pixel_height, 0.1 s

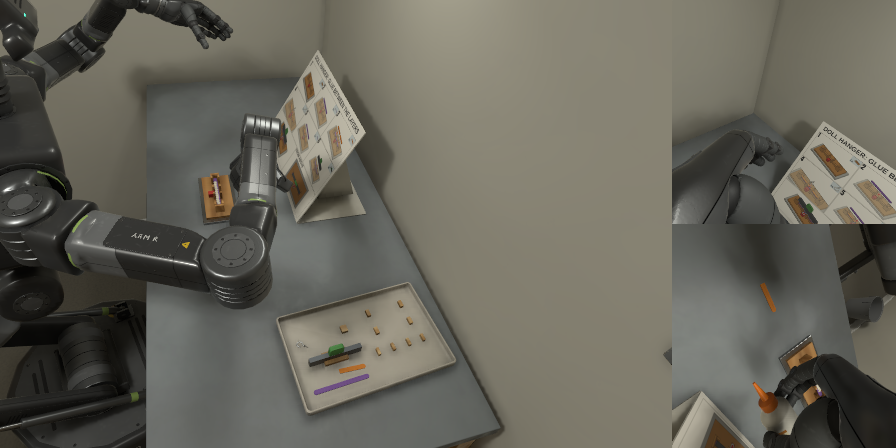R -103 690 795, 34 69 64, -76 60 -25, 30, tips 16 22 125, 24 67 126, 6 68 126, -10 43 56, -22 42 51. L -257 488 1115, 74 61 -29, -31 -7 -95, 96, tips 15 12 123, 21 -106 124, 4 -106 125, -13 -107 122, -28 -104 102. Base. Camera 818, 7 71 70, 100 -9 0

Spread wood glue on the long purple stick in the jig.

R281196128474500491485t501512498i499495499m500494498r500500500l500500500 L216036330500500500500 B500500500
